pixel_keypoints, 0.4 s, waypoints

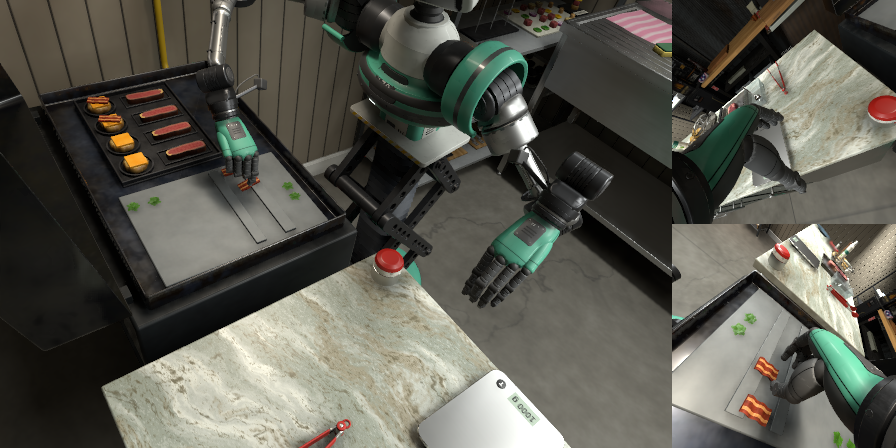R -213 -116 1170, -14 68 72, 57 65 -51, 23, tips 15 21 124, 15 73 126, 6 44 74, -10 40 66, -21 39 60. L 269 90 873, -14 68 72, 76 -40 52, 96, tips 15 12 123, 21 -106 124, 4 -106 125, -13 -107 122, -28 -104 102. Base. Camera 848, 14 -68 -72

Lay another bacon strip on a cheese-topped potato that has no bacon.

R410374518406425518415444516t500499500i500500500m500501500r500500499l500500500 L680507500 B500500500
